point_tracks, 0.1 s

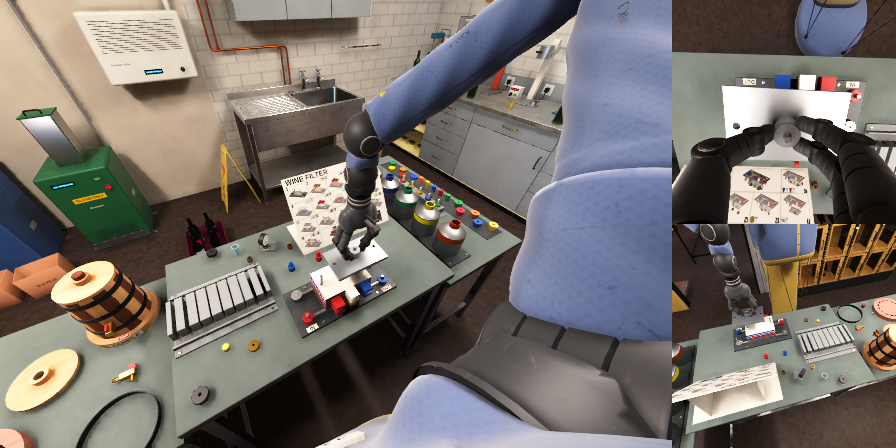R 60 76 750, 1 74 67, -89 32 -34, 22, tips 0 -22 176, 15 24 178, -15 22 177. Base. Camera 776, 0 -74 -67
0: (356.8, 218.4, 0.669)
1: (360.7, 245.5, 0.757)
2: (348.7, 250.4, 0.743)
3: (0.000, -0.022, 0.176)
4: (0.015, 0.024, 0.178)
5: (-0.015, 0.022, 0.177)
base: (0.000, 0.000, 0.000)

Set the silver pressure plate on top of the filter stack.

0: (344.9, 222.7, 0.664)
1: (347.7, 250.6, 0.749)
2: (339.9, 253.9, 0.739)
3: (0.000, 0.007, 0.162)
4: (0.015, 0.000, 0.169)
5: (-0.015, 0.000, 0.169)
